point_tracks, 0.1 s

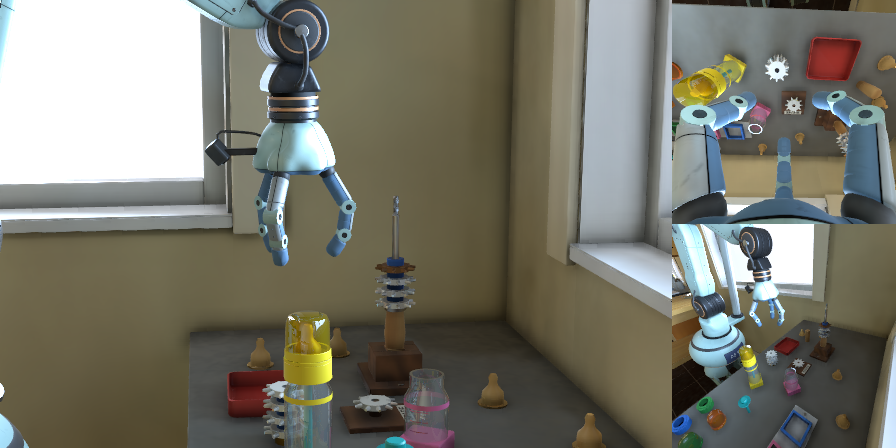R -48 26 1240, 1 98 18, 35 -17 92, 73, tips 0 -44 147, 38 22 147, -39 23 146. Camera 1261, 0 -98 -18
0: (292.9, 144.5, 1.218)
1: (279.0, 252.8, 1.197)
2: (309.2, 237.9, 1.282)
3: (0.000, -0.044, 0.147)
4: (0.038, 0.022, 0.147)
5: (-0.039, 0.023, 0.146)

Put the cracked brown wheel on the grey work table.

0: (313.8, 113.6, 1.246)
1: (298.3, 218.7, 1.226)
2: (328.9, 206.8, 1.310)
5: (-0.038, 0.022, 0.146)
